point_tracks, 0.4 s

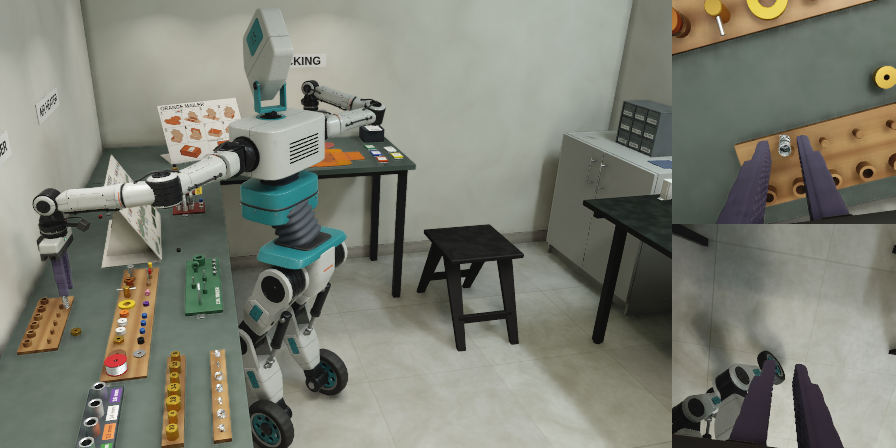R -105 -326 2584, 1 95 32, 97 -8 22, 19. L -756 180 1667, 0 92 40, 12 39 -91, 28. Base. Camera 899, 1 -92 -39
0: (310.1, 119.9, 2.546)
1: (306.3, 148.0, 2.580)
2: (315.1, 147.5, 2.588)
10: (57.0, 248.7, 1.619)
11: (62.2, 291.6, 1.645)
12: (67.3, 283.2, 1.689)
base: (0.000, 0.000, 0.000)

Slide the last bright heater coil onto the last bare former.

0: (310.1, 120.0, 2.546)
1: (306.3, 148.0, 2.580)
2: (315.1, 147.5, 2.588)
10: (57.2, 249.6, 1.621)
11: (62.2, 292.4, 1.647)
12: (67.3, 284.0, 1.690)
